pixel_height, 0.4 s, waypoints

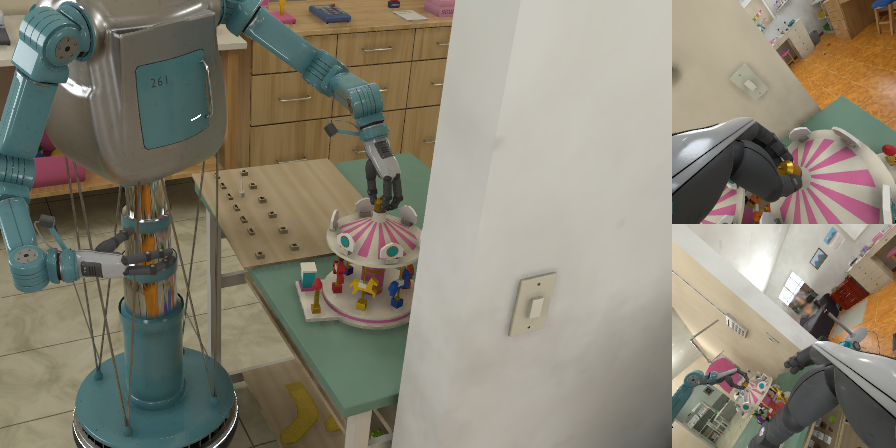R -308 841 1348, 66 -6 75, 76 2 -66, 96, tips 15 -12 123, 21 106 124, 4 106 125. L 154 828 1549, 0 100 1, -57 -1 82, 19, tips 17 -29 124, 21 -63 125, 3 -64 125. Base. Camera 1084, 4 50 87, 100 -7 0

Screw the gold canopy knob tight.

R147243242499500501500t499500500i501501500m500500500 L379202255499592501486t499477492i499513496m502506498 B499500500
